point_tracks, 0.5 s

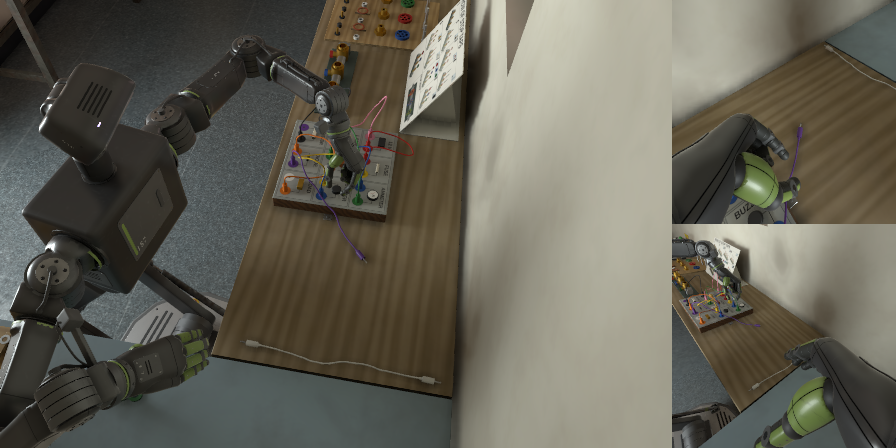R -290 211 911, -19 13 97, 94 -27 22, 96, tips 15 -12 123, 21 106 124, 4 106 125, -13 107 122, -28 104 102. L 3 -94 1389, -38 75 55, -87 -48 6, 14, tips 15 -26 124, 15 -67 125, 6 -44 74, -10 -40 66, -21 -39 59. Base. Camera 1247, 2 -59 -81
0: (154.0, 354.9, 0.794)
1: (129.1, 358.1, 0.899)
2: (197.9, 336.1, 0.924)
3: (0.015, -0.012, 0.123)
4: (0.021, 0.106, 0.124)
5: (0.004, 0.106, 0.125)
6: (-0.013, 0.107, 0.122)
7: (-0.028, 0.104, 0.102)
10: (354.6, 148.4, 1.324)
11: (330.4, 183.5, 1.390)
12: (341.8, 189.7, 1.388)
13: (0.015, -0.026, 0.124)
14: (0.015, -0.067, 0.125)
15: (0.006, -0.044, 0.074)
16: (-0.010, -0.040, 0.066)
17: (-0.021, -0.039, 0.059)
base: (0.000, 0.000, 0.000)

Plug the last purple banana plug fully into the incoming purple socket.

0: (154.0, 354.9, 0.795)
1: (129.1, 358.2, 0.899)
2: (197.8, 336.2, 0.924)
10: (355.7, 163.4, 1.351)
11: (338.9, 205.5, 1.396)
12: (351.6, 208.1, 1.399)
13: (0.015, -0.027, 0.124)
14: (0.015, -0.066, 0.125)
16: (-0.010, -0.041, 0.065)
